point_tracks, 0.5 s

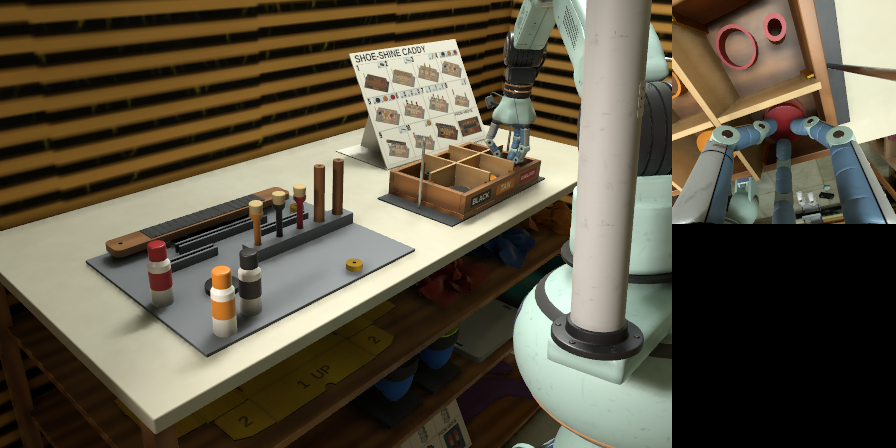R 405 -153 1435, -1 90 43, 100 4 -6, 19, tips 0 -18 147, 15 9 146, -15 9 147. Base. Camera 527, 2 -90 -43
0: (514.3, 107.4, 1.384)
1: (498.9, 157.5, 1.436)
2: (515.8, 158.1, 1.434)
3: (0.000, -0.018, 0.147)
4: (0.015, 0.009, 0.146)
5: (-0.015, 0.009, 0.147)
base: (0.000, 0.000, 0.000)

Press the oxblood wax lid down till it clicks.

0: (514.6, 108.1, 1.385)
1: (499.0, 158.1, 1.438)
2: (516.3, 158.7, 1.435)
5: (-0.016, 0.009, 0.147)
